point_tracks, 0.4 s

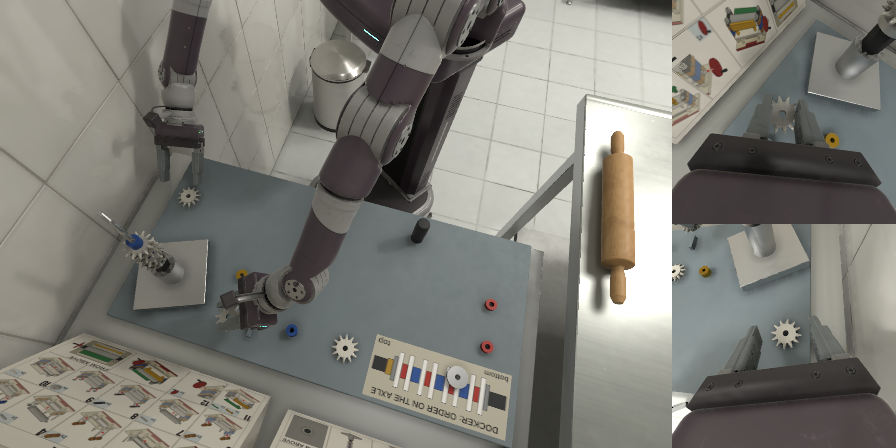R -358 -108 901, -9 95 30, -99 -10 4, 67. L -216 180 768, -74 39 54, -16 -89 42, 33. Base. Camera 849, 1 -42 -91
0: (178.6, 123.4, 0.866)
1: (198.6, 178.4, 0.899)
2: (162.0, 174.7, 0.903)
10: (264.5, 296.5, 0.703)
11: (224.8, 301.1, 0.779)
12: (226.0, 327.7, 0.757)
base: (0.000, 0.000, 0.000)

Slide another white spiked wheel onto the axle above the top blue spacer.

0: (178.6, 123.1, 0.866)
1: (198.6, 178.1, 0.899)
2: (162.0, 174.5, 0.903)
10: (243.0, 263.1, 0.630)
11: (202.2, 271.2, 0.707)
12: (202.1, 298.6, 0.686)
